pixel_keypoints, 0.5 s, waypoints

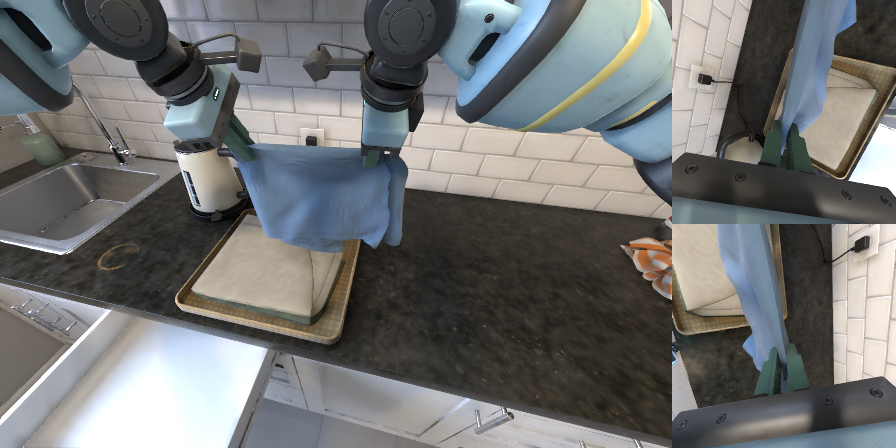R 54 -108 393, -4 35 94, 8 -93 35, 9. L -147 -123 408, 24 36 90, -9 93 -35, 8. Base. Head 0 42. Camera 1410, 0 -74 -67

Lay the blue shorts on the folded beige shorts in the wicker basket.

R474285748481364702483348686 L340270798389348741393334725 B500500500
